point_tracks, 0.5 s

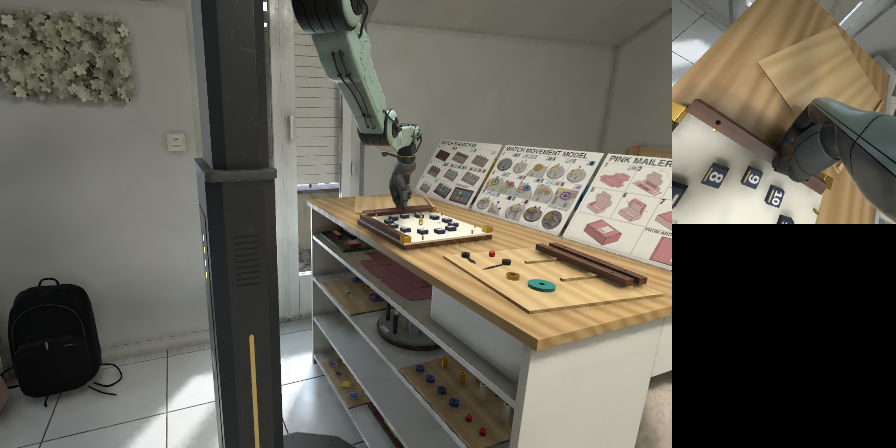R 246 -67 1507, 15 97 -19, -20 22 95, 4, tips 20 39 148, 21 72 149, 8 53 83, -13 50 74. Base. Camera 371, 0 -97 -25
0: (395.5, 174.3, 1.530)
1: (402.6, 204.1, 1.496)
2: (400.2, 205.8, 1.519)
3: (0.020, 0.039, 0.148)
4: (0.021, 0.072, 0.149)
5: (0.008, 0.053, 0.083)
6: (-0.013, 0.050, 0.074)
base: (0.000, 0.000, 0.000)

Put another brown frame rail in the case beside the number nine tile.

0: (396.1, 174.1, 1.526)
1: (403.3, 203.9, 1.490)
2: (400.6, 205.8, 1.517)
3: (0.020, 0.036, 0.148)
4: (0.021, 0.076, 0.150)
5: (0.008, 0.053, 0.086)
6: (-0.013, 0.049, 0.078)
base: (0.000, 0.000, 0.001)
